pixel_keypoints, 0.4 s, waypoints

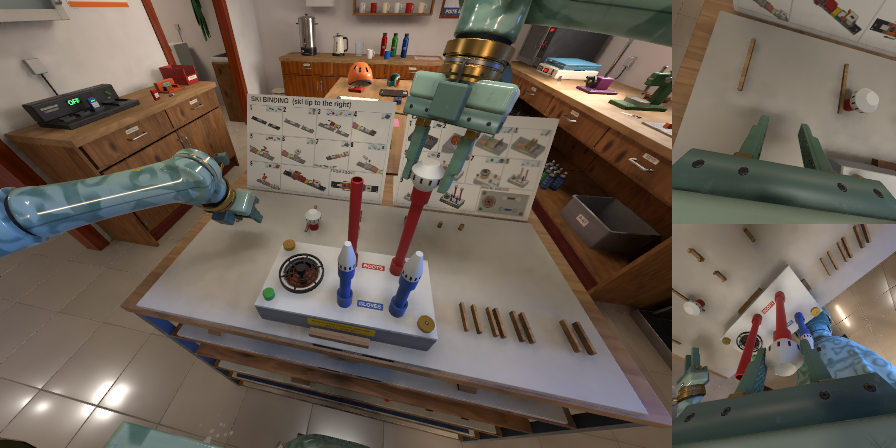R 131 -68 325, -17 83 53, 76 46 -46, 44. L -223 -18 573, 9 29 95, 98 13 -13, 42. Base. Camera 494, 0 -72 -70

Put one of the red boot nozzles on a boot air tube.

R627285502564415513616444490 L394455508433488503405483508 B500500500
